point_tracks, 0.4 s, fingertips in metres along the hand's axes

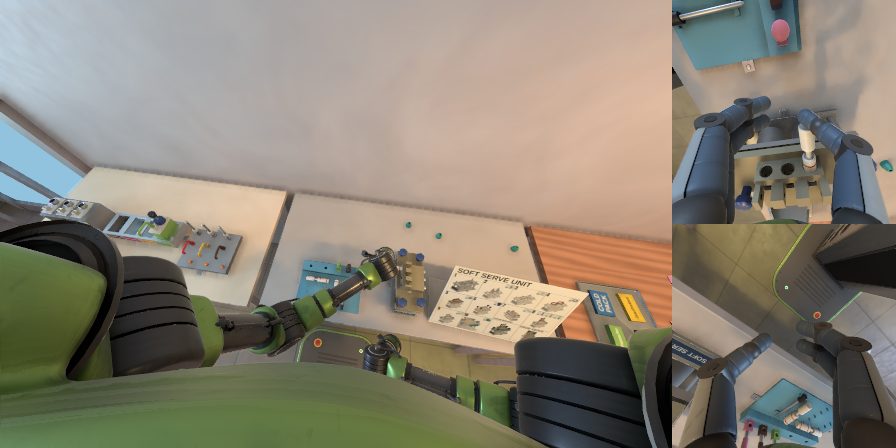R 168 460 827, 0 51 86, -82 50 -29, 26, tips 0 -22 145, 12 21 147, -12 21 146. L 177 189 925, 0 51 86, 41 -79 46, 30, tips 0 24 145, 12 -23 146, -12 -23 147. Base. Camera 1022, 0 -51 -86
0: (386.9, 346.7, 0.724)
1: (385.2, 343.5, 0.834)
2: (375.7, 351.8, 0.821)
3 thumb: (0.000, -0.022, 0.145)
4 index: (0.012, 0.021, 0.147)
5 middle: (-0.012, 0.021, 0.146)
10: (383.2, 258.1, 0.821)
11: (379.8, 263.6, 0.936)
12: (376.0, 274.2, 0.914)
13 thumb: (0.000, 0.024, 0.145)
14 index: (0.012, -0.023, 0.146)
15 middle: (-0.012, -0.023, 0.147)
base: (0.000, 0.000, 0.000)

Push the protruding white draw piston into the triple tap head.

3 thumb: (0.000, -0.023, 0.145)
4 index: (0.012, 0.021, 0.146)
5 middle: (-0.012, 0.022, 0.146)
10: (386.8, 258.5, 0.820)
11: (382.9, 264.0, 0.935)
12: (379.1, 274.6, 0.912)
14 index: (0.012, -0.023, 0.147)
15 middle: (-0.012, -0.022, 0.147)
